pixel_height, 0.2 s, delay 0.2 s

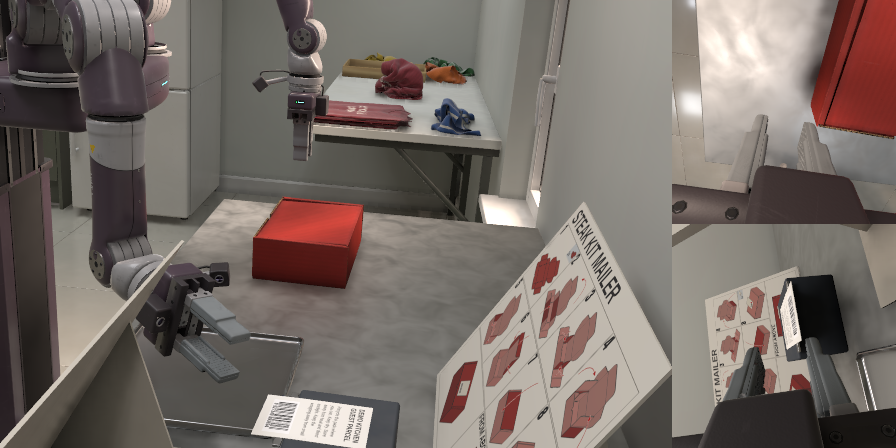R -92 420 774, 70 19 -69, -23 97 4, 40. L -43 369 1521, 1 100 1, -14 1 -99, 30. Base. Camera 526, 2 32 95, 100 -6 0

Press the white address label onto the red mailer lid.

R228356101500500500500 L301151157 B500500500
